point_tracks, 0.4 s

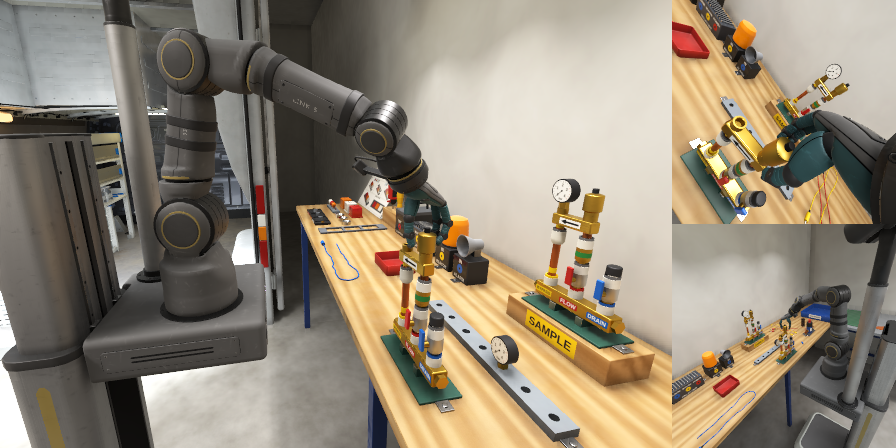R 155 27 604, -1 96 27, 90 -11 42, 41, tips 13 13 105, 20 66 106, 5 66 106. Base. Camera 447, -1 -96 -27
0: (428.2, 170.2, 0.572)
1: (409.0, 240.7, 0.591)
2: (436.2, 236.3, 0.617)
3: (0.013, 0.013, 0.105)
4: (0.020, 0.066, 0.106)
5: (0.005, 0.066, 0.106)
base: (0.000, 0.000, 0.000)

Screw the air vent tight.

0: (428.1, 169.8, 0.572)
1: (425.1, 243.3, 0.576)
2: (422.4, 233.2, 0.632)
3: (0.013, 0.014, 0.105)
4: (0.020, 0.064, 0.106)
5: (0.005, 0.064, 0.106)
